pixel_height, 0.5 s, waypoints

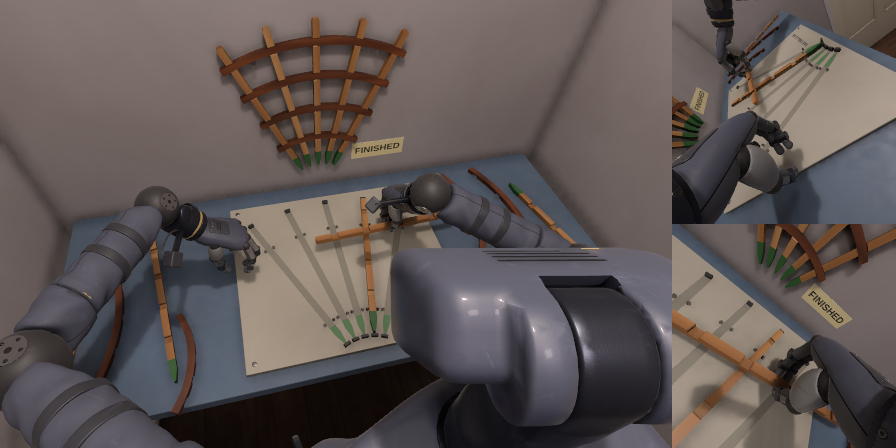R 139 741 639, -1 100 0, -26 0 97, 10, tips 15 34 124, 24 59 126, 6 59 125, -10 43 56, -22 42 51. L -195 741 512, 0 100 0, -97 0 -24, 24, tips 15 -27 125, 24 -66 125, 6 -66 125, -10 -40 66, -21 -39 59. Base. Camera 796, 1 76 65, 100 -2 0

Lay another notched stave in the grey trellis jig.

R367227056500571499490t500510497i499495498m500494497r500499501l500500500 L182278050500490500499t500499500r500499499l500500500 B500500500
